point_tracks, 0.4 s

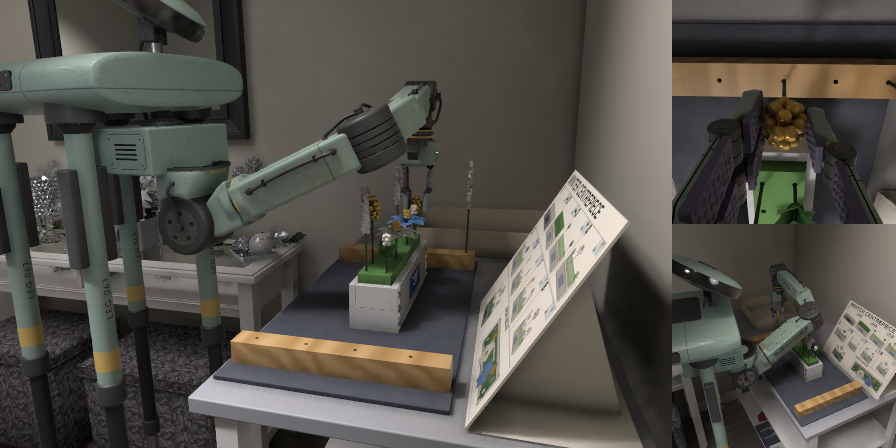R 190 -48 1211, 0 97 23, 95 7 -30, 29. Base. Camera 383, -3 -97 -22
0: (417.3, 151.3, 1.183)
1: (405.1, 201.9, 1.218)
2: (425.9, 203.2, 1.203)
base: (0.000, 0.000, 0.000)

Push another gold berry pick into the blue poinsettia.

0: (417.4, 149.1, 1.182)
1: (407.8, 200.0, 1.215)
2: (423.1, 200.9, 1.204)
